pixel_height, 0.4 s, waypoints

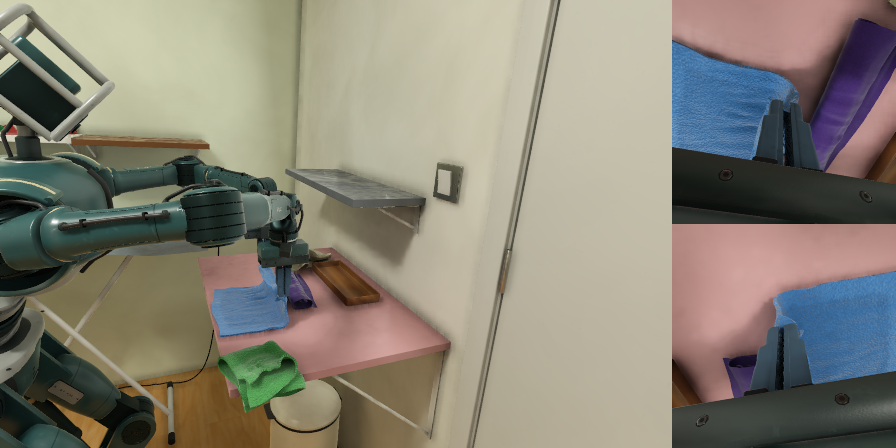R -101 396 842, 3 100 1, -91 3 -40, 3. L -185 397 1047, 3 100 1, 92 -3 39, 4. Base. Camera 490, 2 26 97, 100 -7 0

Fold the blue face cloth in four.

R263294090502500496497 L249262086503503495499 B500500500
